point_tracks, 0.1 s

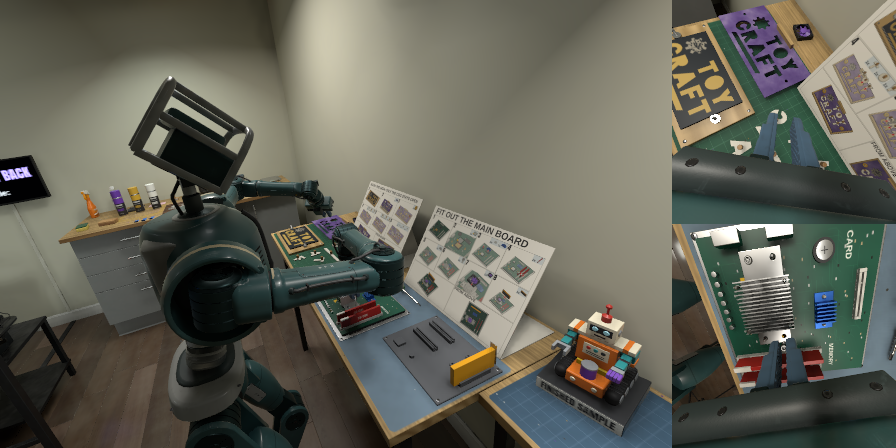R 59 223 992, 14 92 36, 88 -28 39, 8. L -41 -43 1394, 30 43 85, 94 0 -34, 18. Base. Camera 643, -13 -92 -36
0: (348.9, 259.7, 0.949)
1: (349.6, 294.3, 0.987)
2: (357.1, 291.2, 0.997)
10: (316.4, 200.1, 1.292)
11: (329.8, 213.3, 1.388)
12: (322.0, 213.4, 1.400)
base: (0.000, 0.000, 0.000)

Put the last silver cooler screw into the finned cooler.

0: (349.3, 262.4, 0.952)
1: (351.2, 296.5, 0.990)
2: (356.1, 293.8, 1.000)
10: (316.4, 200.1, 1.292)
11: (329.8, 213.3, 1.388)
12: (321.9, 213.4, 1.400)
